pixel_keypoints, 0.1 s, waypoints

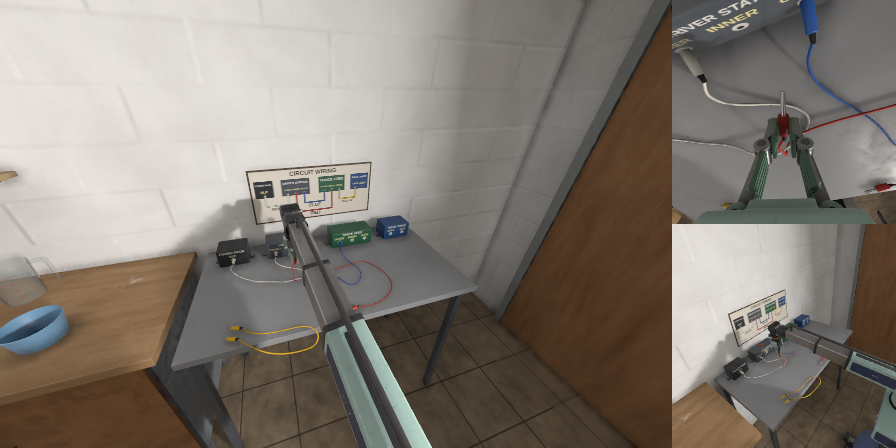R -178 154 984, 0 87 50, 100 -1 2, 13. Base. Camera 1520, 0 -87 -49

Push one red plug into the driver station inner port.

R455516512455550510459549513 B500500500
